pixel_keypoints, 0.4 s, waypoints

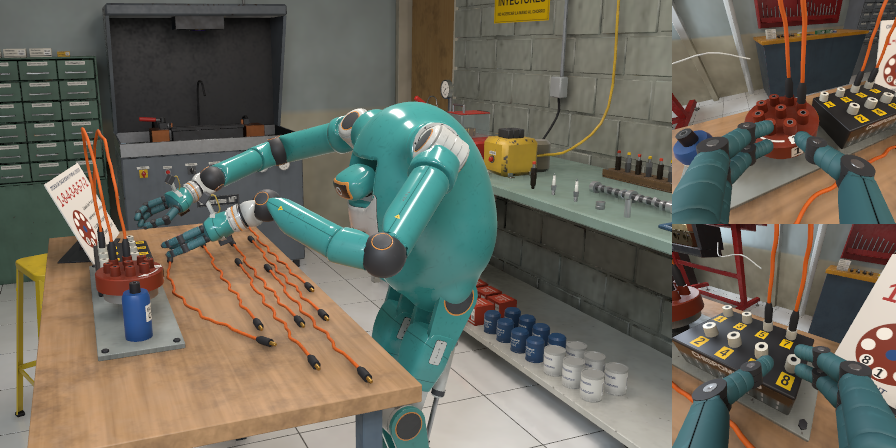R -519 -4 1913, -70 53 -48, -69 -33 65, 22, tips 0 -20 145, 12 19 147, -12 19 146. L -367 51 1584, -92 39 10, 4 -16 99, 22, tips 0 20 145, 12 -19 147, -12 -19 146. Base. Camera 595, -1 -97 -25

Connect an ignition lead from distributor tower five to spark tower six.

R359440510340494524331487517t500500500i500499500m500500500 L403491457369546466362548470t500500500i500501500m500500500 B500500500
